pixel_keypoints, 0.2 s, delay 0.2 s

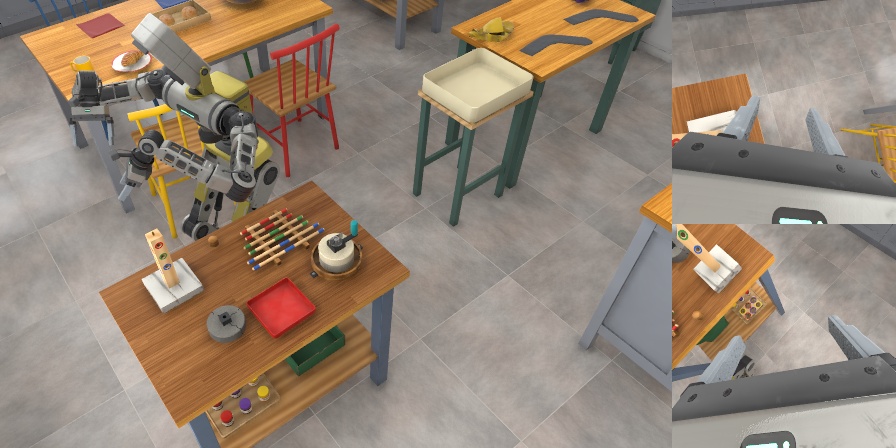R -831 -280 1997, 3 99 16, -100 3 0, 110. L -669 -110 1832, -58 63 52, -19 -72 67, 62. Base. Camera 2349, -3 -68 -73

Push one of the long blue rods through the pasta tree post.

R255324500277376500240378500 L304408500289433500288460500 B509500510
